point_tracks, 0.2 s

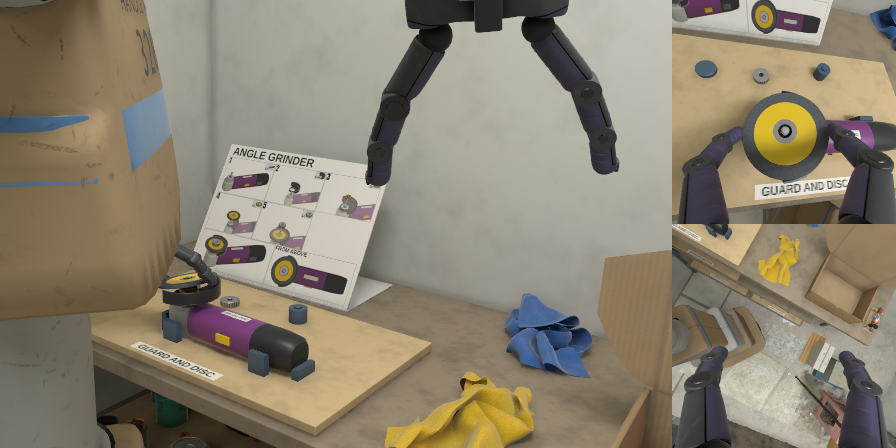R 102 -42 471, 14 82 56, 98 -4 -18, 126, tips 0 -74 146, 0 74 147. L -255 91 1197, 46 66 60, 81 -3 -58, 95, tips 0 58 146, 0 -54 147. Base. Camera 1316, 4 -96 -27
0: (484.0, -23.6, 0.405)
1: (378.6, 165.3, 0.485)
2: (603.3, 152.7, 0.458)
3: (0.000, -0.074, 0.146)
4: (0.000, 0.074, 0.147)
10: (140.0, 230.5, 1.125)
11: (208.4, 277.2, 1.163)
12: (161.3, 276.1, 1.231)
13: (0.000, 0.058, 0.146)
14: (0.000, -0.054, 0.147)
base: (0.000, 0.000, 0.000)

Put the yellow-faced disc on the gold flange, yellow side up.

0: (483.6, -23.9, 0.404)
1: (378.4, 165.3, 0.485)
2: (603.1, 152.5, 0.458)
10: (139.3, 222.0, 1.121)
11: (209.7, 269.2, 1.157)
12: (159.1, 268.4, 1.229)
13: (0.000, 0.063, 0.146)
14: (0.000, -0.060, 0.147)
